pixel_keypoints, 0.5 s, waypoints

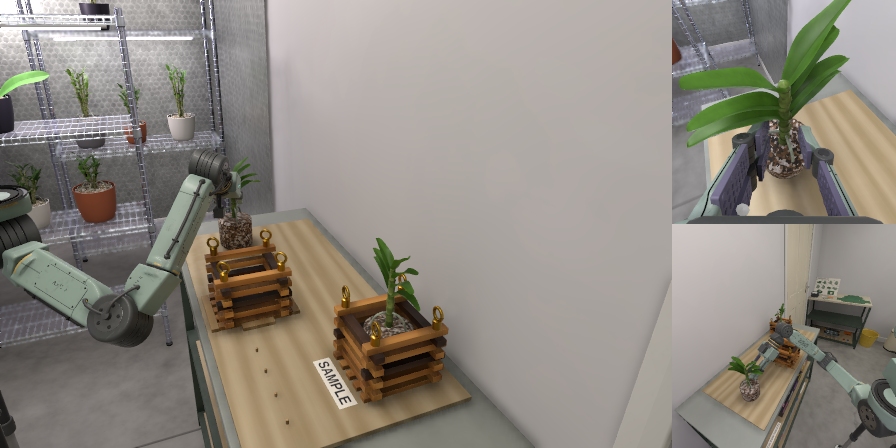R -281 -67 1288, -2 23 97, 100 2 1, 32. Base. Camera 1454, 2 -91 -41

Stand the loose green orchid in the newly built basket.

R387444518387464516406464516 B500500500
